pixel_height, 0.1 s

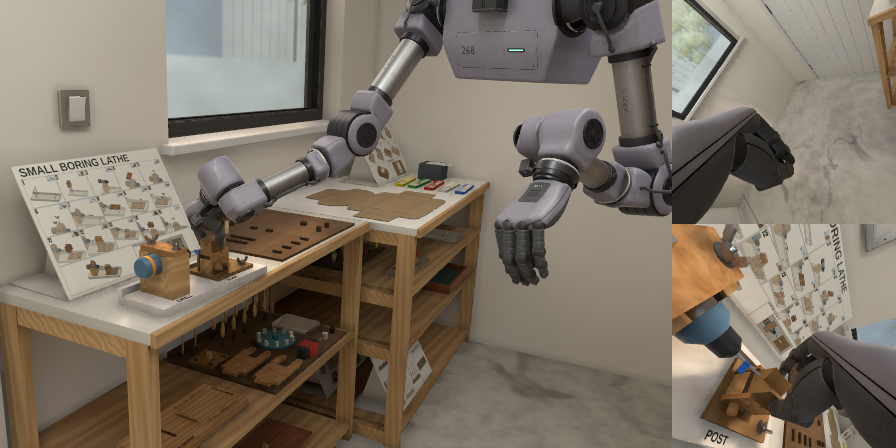R -264 389 1335, 24 86 44, -78 -10 62, 16, tips 15 25 124, 22 65 126, 5 45 63, -12 43 55, -28 40 51. L 283 280 841, 12 99 -11, 84 -4 54, 0, tips 14 -41 123, 21 -51 125, 5 -50 125, -11 -51 122, -29 -52 109. Base. Camera 493, 1 25 97, 100 -4 0

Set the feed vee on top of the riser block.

R212240099500500500485t504522494i498478491m500500500r500500500l500500500 L521274213500500500501t501498499i500503499m500501500r500500500 B500500500
